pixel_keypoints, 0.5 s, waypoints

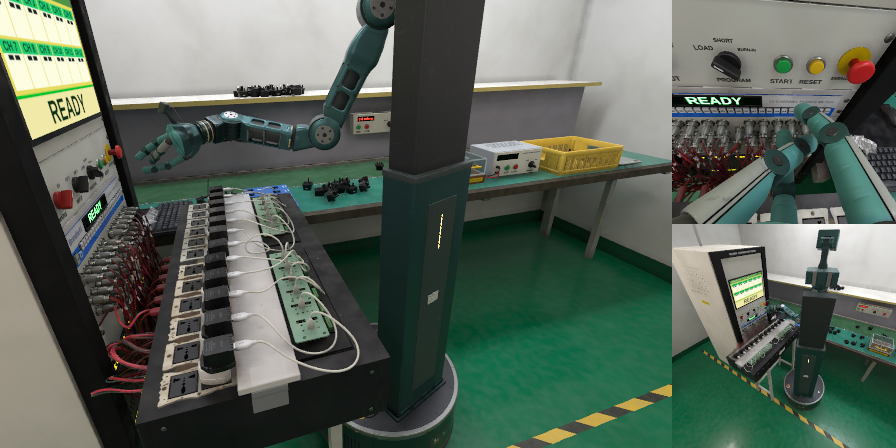R -500 -167 937, -88 47 0, -2 -3 100, 31, tips 0 29 140, 18 11 161, -18 10 161. Base. Camera 540, -2 -91 -41

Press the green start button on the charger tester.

R350372500307403512313405489t500478510i496497465m504497463 B500500500
